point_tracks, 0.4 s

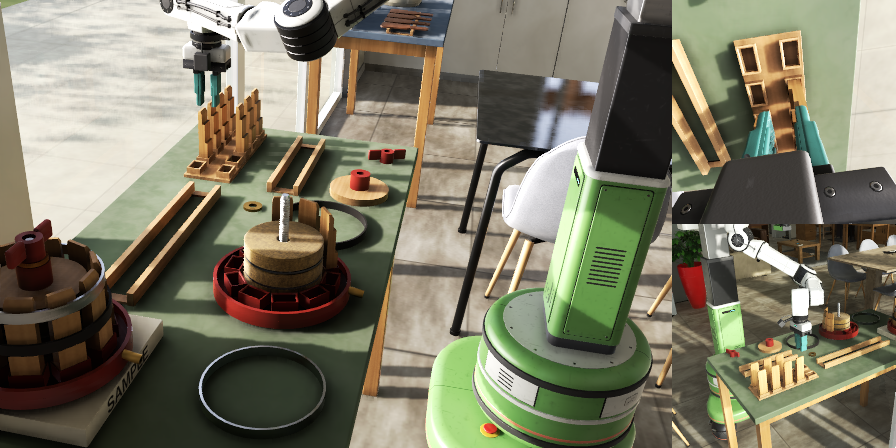R -287 -279 1614, -6 88 46, -99 -12 10, 24. Base. Camera 692, 7 -88 -47
0: (205.9, 45.4, 1.558)
1: (216.6, 99.8, 1.612)
2: (197.6, 97.8, 1.616)
base: (0.000, 0.000, 0.000)

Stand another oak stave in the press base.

0: (200.6, 44.4, 1.585)
1: (210.8, 98.1, 1.638)
2: (192.5, 95.7, 1.644)
